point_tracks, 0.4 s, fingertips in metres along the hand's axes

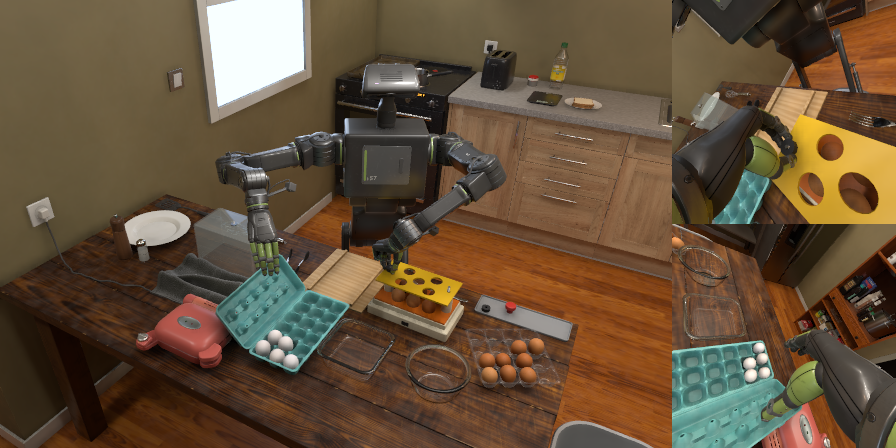R -183 96 1489, 1 86 52, 29 49 -82, 96, tips 15 -12 123, 21 106 124, 4 106 125, -13 107 122, -28 104 102. L 169 137 1685, -2 85 53, 41 49 -77, 17, tips 17 -30 124, 24 -64 126, 6 -60 125, -10 -43 56, -22 -42 51. Base. Camera 1910, 1 -86 -52
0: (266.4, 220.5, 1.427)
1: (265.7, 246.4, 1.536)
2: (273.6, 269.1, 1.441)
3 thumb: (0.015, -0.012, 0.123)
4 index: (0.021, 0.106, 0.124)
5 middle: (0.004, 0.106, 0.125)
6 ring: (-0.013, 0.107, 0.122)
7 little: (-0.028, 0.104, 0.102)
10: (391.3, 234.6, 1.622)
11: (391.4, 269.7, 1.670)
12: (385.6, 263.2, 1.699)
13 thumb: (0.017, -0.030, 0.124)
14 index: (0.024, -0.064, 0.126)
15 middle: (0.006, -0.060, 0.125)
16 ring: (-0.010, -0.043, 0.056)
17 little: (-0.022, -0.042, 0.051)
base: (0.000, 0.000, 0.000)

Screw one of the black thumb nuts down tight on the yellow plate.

0: (266.4, 220.6, 1.427)
1: (265.7, 246.5, 1.536)
2: (273.6, 269.2, 1.441)
10: (391.8, 234.9, 1.622)
11: (389.9, 268.7, 1.676)
12: (388.0, 264.5, 1.695)
13 thumb: (0.014, -0.054, 0.116)
14 index: (0.022, -0.048, 0.121)
15 middle: (0.006, -0.052, 0.122)
17 little: (-0.021, -0.041, 0.051)
